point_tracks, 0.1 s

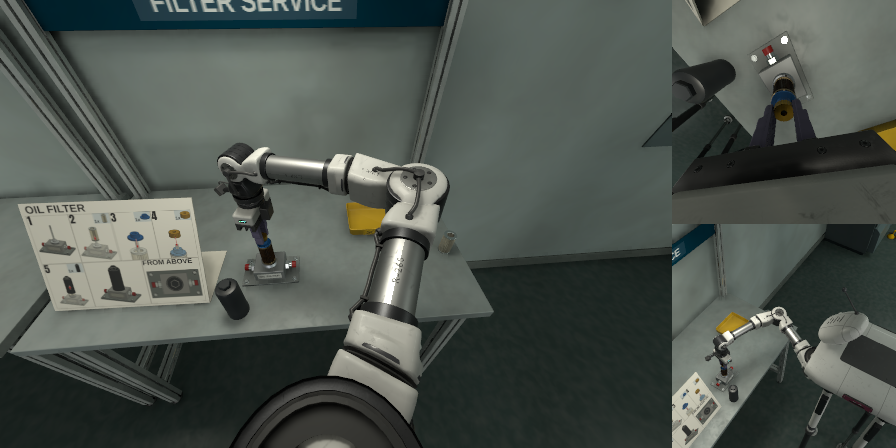R -201 32 681, 1 71 70, 16 -69 71, 24. Base. Head -5 44. Camera 664, 0 -71 -70
0: (250.0, 200.3, 0.597)
1: (257.7, 240.7, 0.665)
2: (263.7, 228.9, 0.696)
base: (0.000, 0.000, 0.000)
head: (-0.088, 0.775)

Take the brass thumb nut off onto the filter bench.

0: (249.9, 200.1, 0.597)
1: (261.2, 237.2, 0.674)
2: (260.3, 232.1, 0.688)
head: (-0.086, 0.774)
